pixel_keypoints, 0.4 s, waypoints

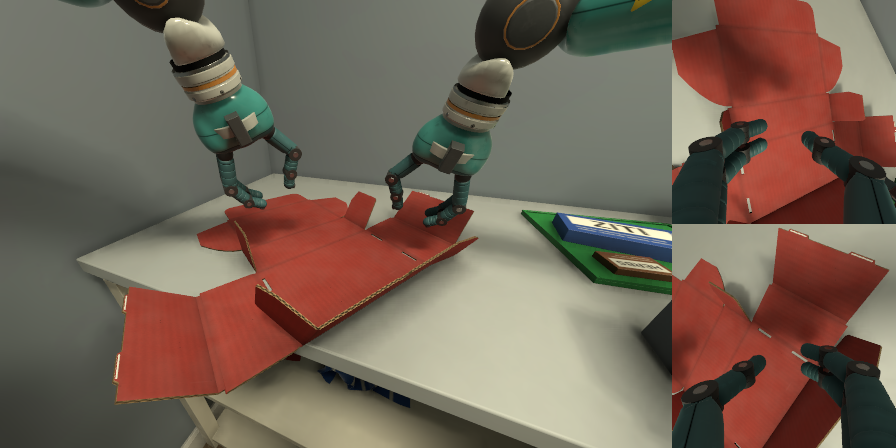R 131 -26 369, -13 64 75, 92 37 -15, 37, tips 0 -28 145, 12 26 147, -12 26 147. L -102 -56 359, 19 60 78, 86 -48 16, 37, tips 0 28 145, 12 -26 147, -12 -26 147. Base. Head 0 28. Camera 1063, 0 -88 -47

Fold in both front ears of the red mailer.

R683349375605452418637482382t500502501i500499500m500499500 L418322001455471173416505095t500499501i500501500m500501500 B500500500
